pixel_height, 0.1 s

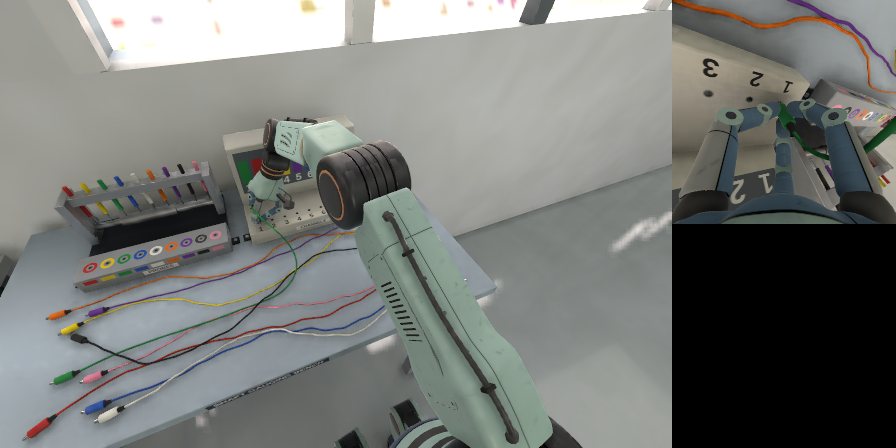R -223 558 554, -38 91 -14, -88 -41 -25, 10, tips 0 -13 145, 11 6 145, -11 6 145. Base. Camera 631, 0 73 69, 100 0 0

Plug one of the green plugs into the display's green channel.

R258218064502500492490t500513493i481490488m519490488 B500500500
